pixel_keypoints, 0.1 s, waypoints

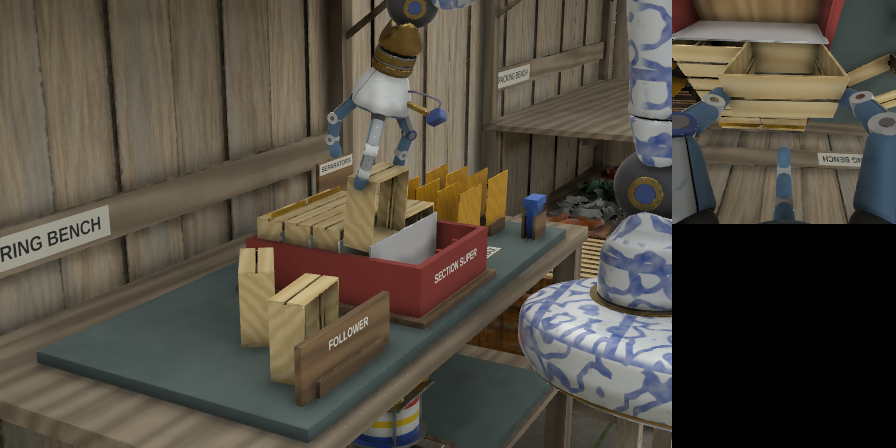R 38 -93 1371, -27 85 45, -85 1 -53, 104, tips 0 -69 146, 58 34 146, -38 22 147. Base. Camera 1373, -1 -96 -27

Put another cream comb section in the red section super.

R544300503551409500491407506t499512501i488484501m500500500 B500499500
